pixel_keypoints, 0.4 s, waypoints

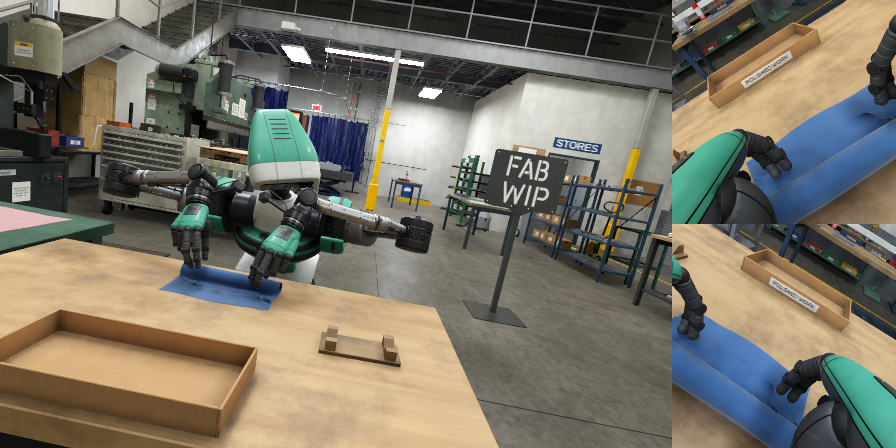R -334 86 918, 3 99 15, -2 15 -99, 54, tips 15 12 124, 24 82 125, 6 81 125, -10 40 66, -22 39 59. L -179 129 903, -35 92 19, 18 -13 97, 54, tips 15 -12 125, 24 -81 125, 6 -81 125, -10 -41 66, -22 -40 59. Base. Camera 1202, 16 -97 -18

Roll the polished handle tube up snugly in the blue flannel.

R341441518347510512337517522t500500500i500500500m500500500r500500500l500500500 L432479507424544505411553496t500500500i500500500m500499500r500500500l501501501 B500500500
